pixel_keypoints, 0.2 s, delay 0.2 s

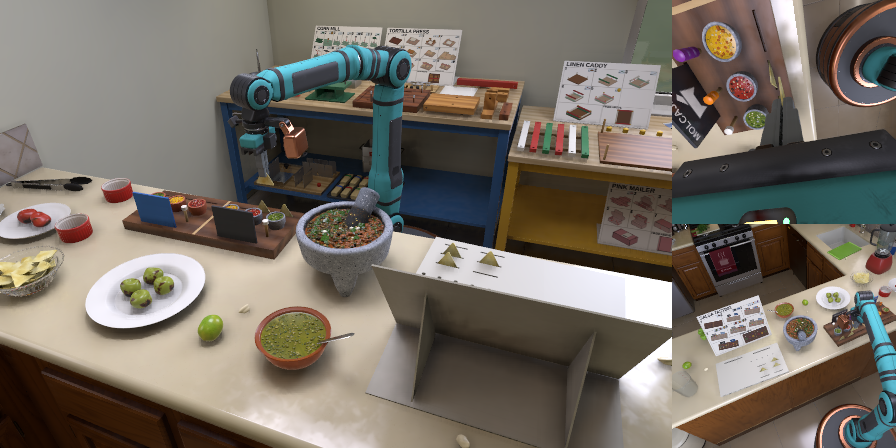R -201 -145 1346, 6 85 53, 38 -51 77, 1. Base. Camera 738, -5 -84 -54

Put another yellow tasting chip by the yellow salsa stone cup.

R396388531401447533403444528 B500500500
